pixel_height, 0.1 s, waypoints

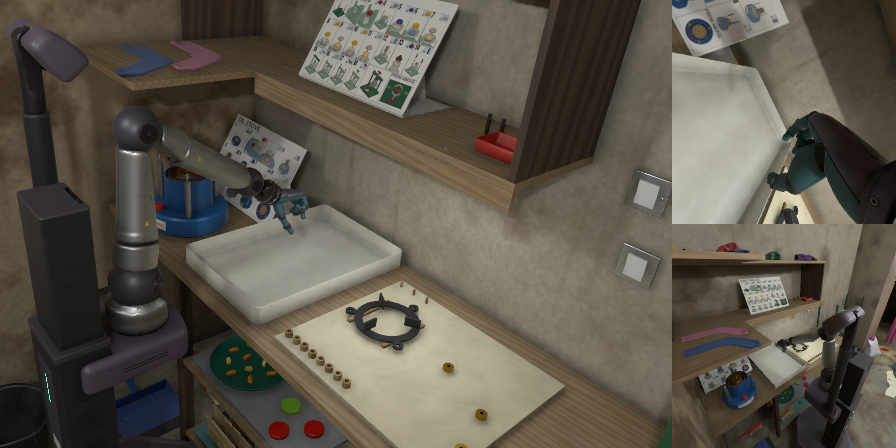R -39 819 1549, 44 90 3, 42 -23 88, 37, tips 15 11 124, 15 82 126, 6 44 74, -10 40 66, -22 39 59. Base. Camera 1008, 4 46 88, 100 -9 0

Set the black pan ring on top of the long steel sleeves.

R309232180503507507499t500500500i500500500m500500500r500500500l501499499 B500499500
